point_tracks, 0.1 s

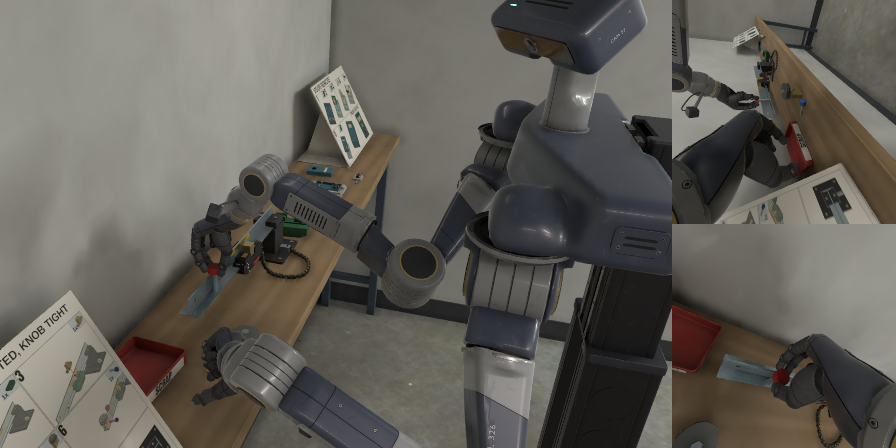R -236 83 1140, -4 90 43, -86 -25 45, 19, tips 16 29 124, 23 63 125, 5 63 125, -10 40 62, -21 39 56. L -190 240 872, -72 53 45, -23 44 -87, 20, tips 15 -22 124, 15 -71 125, 7 -44 74, -10 -40 66, -21 -39 59. Base. Camera 721, 5 -90 -44
0: (209.5, 209.6, 1.088)
1: (220.7, 269.0, 1.131)
2: (205.3, 263.3, 1.149)
3: (0.016, 0.029, 0.124)
4: (0.023, 0.063, 0.125)
5: (0.005, 0.063, 0.125)
6: (-0.010, 0.040, 0.062)
7: (-0.021, 0.039, 0.056)
10: (260.2, 350.2, 0.818)
11: (200.8, 394.2, 0.855)
12: (212.0, 375.9, 0.889)
13: (0.015, -0.022, 0.124)
14: (0.015, -0.071, 0.125)
15: (0.007, -0.044, 0.074)
16: (-0.010, -0.040, 0.066)
17: (-0.021, -0.039, 0.059)
base: (0.000, 0.000, 0.000)

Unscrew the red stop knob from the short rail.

0: (209.2, 209.3, 1.089)
1: (218.5, 266.3, 1.140)
2: (206.2, 265.2, 1.141)
3: (0.017, 0.048, 0.118)
4: (0.022, 0.055, 0.123)
5: (0.005, 0.054, 0.121)
6: (-0.010, 0.040, 0.059)
7: (-0.020, 0.039, 0.054)
10: (259.6, 350.4, 0.818)
11: (200.3, 394.4, 0.855)
12: (211.5, 376.1, 0.890)
17: (-0.022, -0.039, 0.059)
